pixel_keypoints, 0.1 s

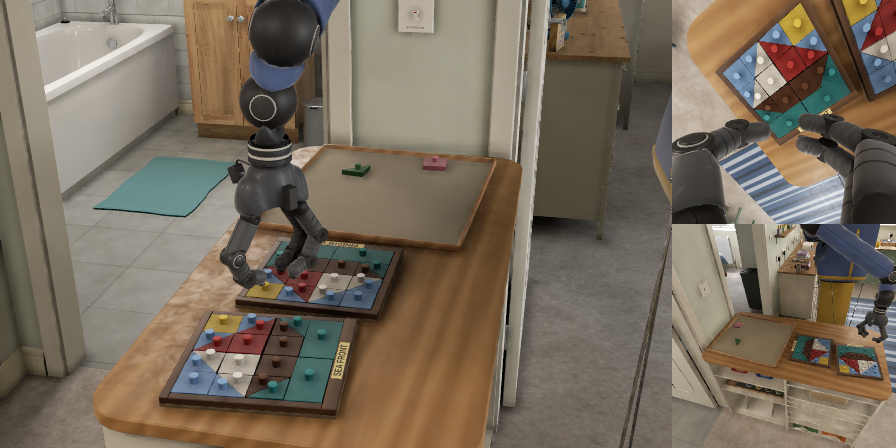R -90 77 1290, 0 91 41, 75 -27 61, 31, tips 0 -27 159, 15 26 160, -15 26 160. Base. Camera 777, -2 -91 -42

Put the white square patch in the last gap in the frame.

R437458497428580498453566496t500500500i500500500m500500500 B500500500
